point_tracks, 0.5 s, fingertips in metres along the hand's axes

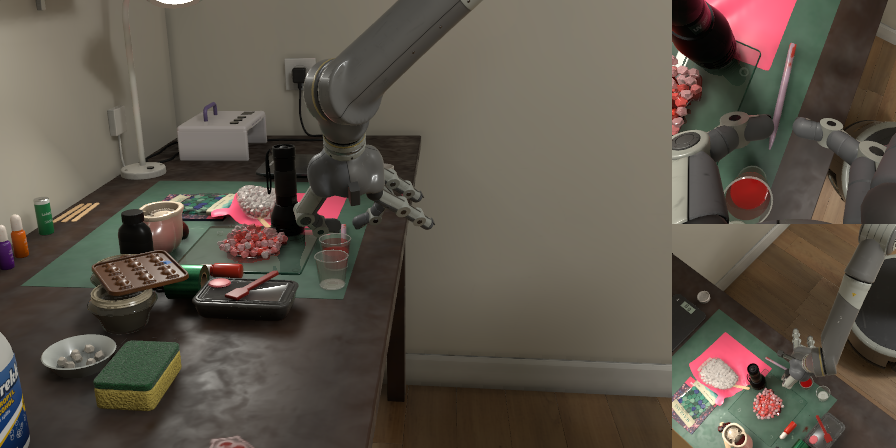R 18 5 1208, 3 65 76, 98 -19 12, 18, tips 0 -22 157, 30 123 158, 0 19 159, -30 123 158. Camera 1194, -3 -94 -33
0: (344.6, 173.7, 1.117)
1: (334.7, 228.5, 1.205)
2: (357.9, 224.1, 1.210)
3 thumb: (0.000, -0.022, 0.157)
4 index: (0.030, 0.123, 0.158)
5 middle: (0.000, 0.019, 0.159)
6 ring: (-0.030, 0.123, 0.158)

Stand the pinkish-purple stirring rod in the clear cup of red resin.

0: (344.0, 191.9, 1.125)
1: (334.5, 247.1, 1.210)
2: (357.7, 242.6, 1.215)
3 thumb: (0.000, -0.022, 0.158)
4 index: (0.030, 0.124, 0.157)
5 middle: (0.000, 0.020, 0.160)
6 ring: (-0.030, 0.124, 0.157)
